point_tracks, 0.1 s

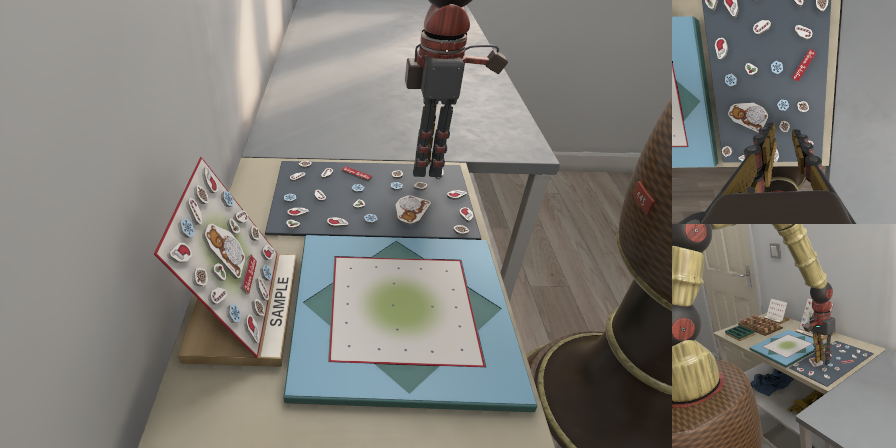R 149 -107 823, -1 78 63, 1 -63 78, 26. Camera 495, 0 -78 -63
0: (435.4, 89.0, 0.748)
1: (427.8, 165.6, 0.805)
2: (424.0, 150.8, 0.841)

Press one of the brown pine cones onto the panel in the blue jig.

0: (435.3, 89.1, 0.748)
1: (427.7, 165.7, 0.805)
2: (423.9, 150.9, 0.841)
